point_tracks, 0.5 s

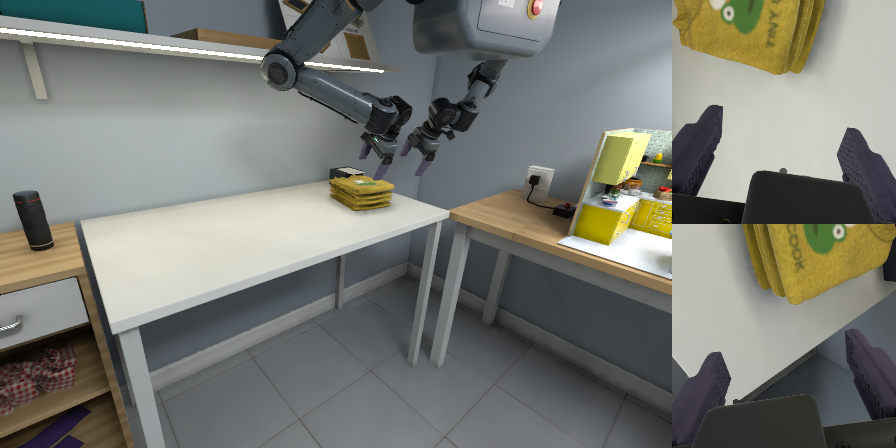R 273 -221 1182, -29 63 72, -41 -76 50, 94. L 116 -193 1095, -29 63 72, 42 76 -50, 94. Base. Camera 417, 5 -93 -38
0: (427.1, 134.3, 1.096)
1: (419.1, 172.5, 1.154)
2: (402.6, 151.3, 1.211)
10: (383.8, 135.7, 1.008)
11: (377.8, 177.0, 1.067)
12: (361.9, 154.0, 1.123)
base: (0.000, 0.000, 0.000)

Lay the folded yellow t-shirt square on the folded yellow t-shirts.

0: (426.5, 134.2, 1.097)
1: (418.5, 172.4, 1.155)
2: (402.0, 151.2, 1.212)
10: (383.8, 135.6, 1.011)
11: (377.8, 176.8, 1.070)
12: (361.9, 153.8, 1.126)
